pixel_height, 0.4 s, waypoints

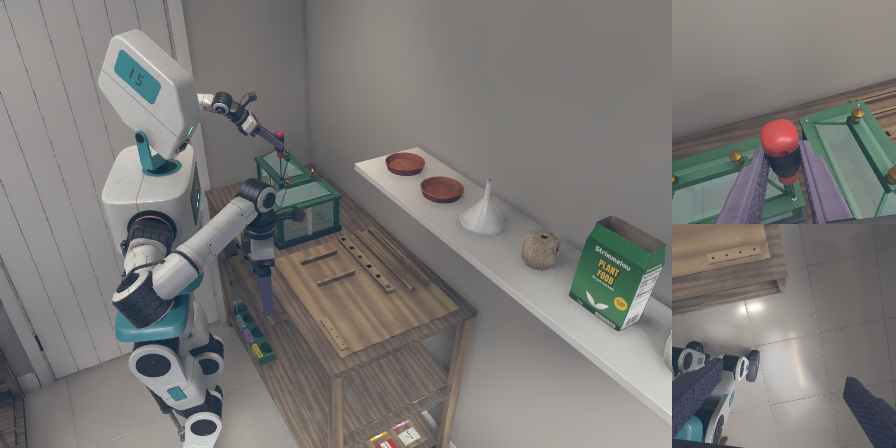R -162 818 933, 0 100 0, 15 0 -99, 128. L -212 841 1775, 68 69 23, 33 -1 -94, 32. Base. Camera 1159, 0 56 83, 100 0 0

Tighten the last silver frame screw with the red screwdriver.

R266289342500500500500 L278144313499556500468 B500500500
